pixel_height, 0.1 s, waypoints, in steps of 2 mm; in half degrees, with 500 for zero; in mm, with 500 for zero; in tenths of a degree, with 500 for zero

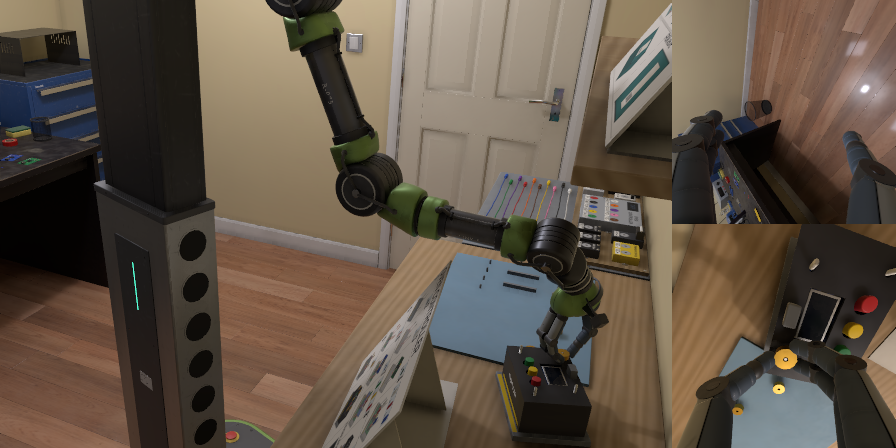R 443 670 949, -1 100 0, -96 -1 -29, 15, tips 0 -17 145, 12 14 146, -12 16 146. L -614 703 1833, 5 74 67, -12 67 -73, 126, tips 0 75 145, 12 -74 147, -12 -74 147. Base. Camera 1620, 1 41 91, 100 -3 0

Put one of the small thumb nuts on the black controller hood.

R563350476500532499486t500509497i500495498m500491497 L133183459499500500500 B500500500
